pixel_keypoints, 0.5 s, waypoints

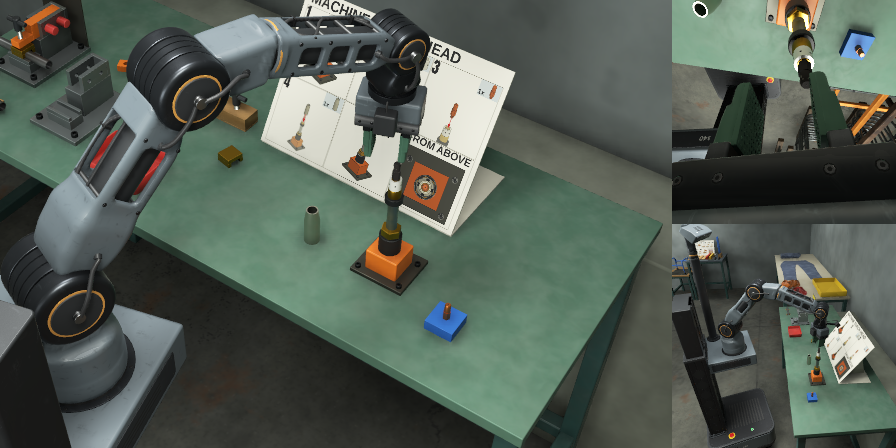R 77 -117 1530, -3 71 71, 97 19 -14, 40. Base. Camera 1261, 3 -71 -71

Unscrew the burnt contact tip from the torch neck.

R566294497541384497580395497 B500500500
